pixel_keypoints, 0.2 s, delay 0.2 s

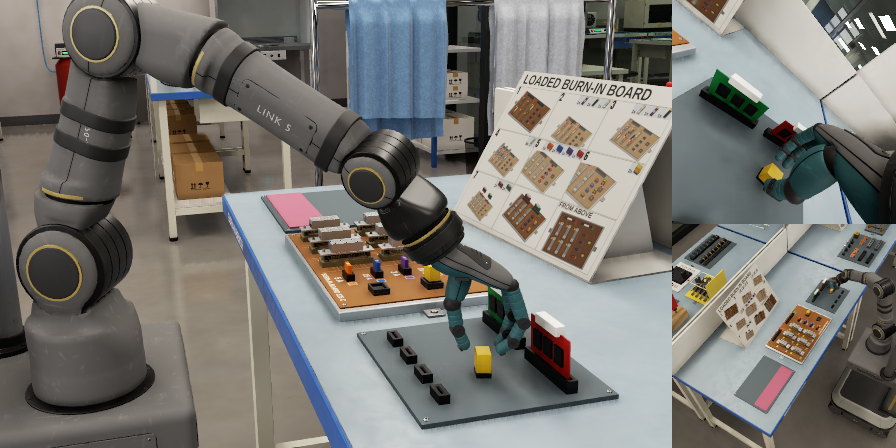R 155 123 831, 2 96 27, 100 -1 -7, 25, tips 13 20 104, 18 58 105, 3 58 105. Base. Camera 1185, -3 -96 -26

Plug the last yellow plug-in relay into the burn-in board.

R647530505625690504663690505t500500500i500500500m500501500 B500500500
